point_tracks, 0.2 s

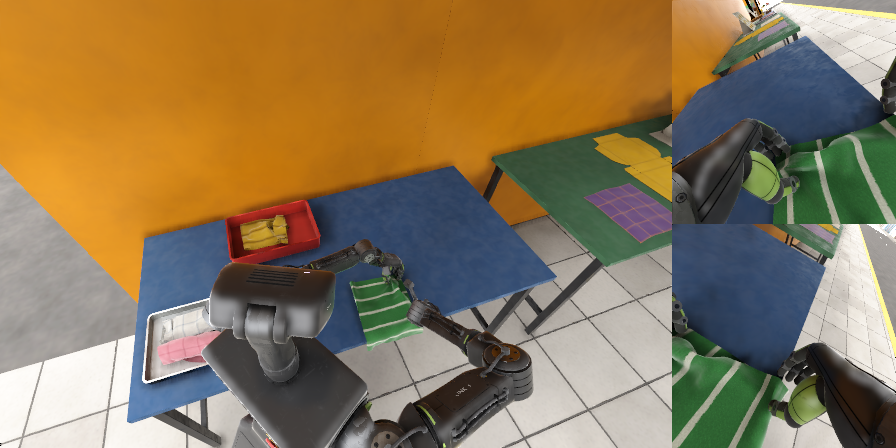R 298 340 1142, -21 53 82, 94 -13 33, 37, tips 15 20 124, 22 72 126, 4 71 126, -13 74 123, -28 77 110. L 224 214 1259, 13 78 61, -87 39 -32, 39, tips 15 -20 125, 21 -72 126, 4 -75 125, -13 -75 122, -28 -77 110. Base. Camera 1909, -2 -67 -74
0: (434.5, 308.0, 1.043)
1: (411.9, 320.3, 1.132)
2: (425.4, 316.7, 1.151)
3: (0.015, 0.020, 0.124)
4: (0.022, 0.072, 0.126)
5: (0.004, 0.071, 0.126)
6: (-0.013, 0.074, 0.123)
7: (-0.028, 0.077, 0.110)
10: (391.4, 255.3, 1.186)
11: (385.9, 280.7, 1.249)
12: (398.0, 274.2, 1.268)
13: (0.015, -0.020, 0.125)
14: (0.021, -0.072, 0.126)
15: (0.004, -0.075, 0.125)
16: (-0.013, -0.075, 0.122)
17: (-0.028, -0.077, 0.110)
base: (0.000, 0.000, 0.000)

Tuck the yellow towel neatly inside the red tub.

0: (435.3, 307.8, 1.044)
1: (411.5, 320.5, 1.131)
2: (427.3, 316.2, 1.153)
3: (0.015, 0.015, 0.124)
4: (0.021, 0.077, 0.125)
5: (0.004, 0.077, 0.125)
6: (-0.012, 0.077, 0.122)
7: (-0.028, 0.079, 0.110)
10: (392.0, 255.0, 1.187)
11: (385.8, 280.9, 1.249)
12: (399.4, 273.4, 1.270)
13: (0.015, -0.017, 0.125)
14: (0.021, -0.077, 0.125)
15: (0.004, -0.078, 0.125)
16: (-0.012, -0.077, 0.122)
17: (-0.028, -0.079, 0.109)
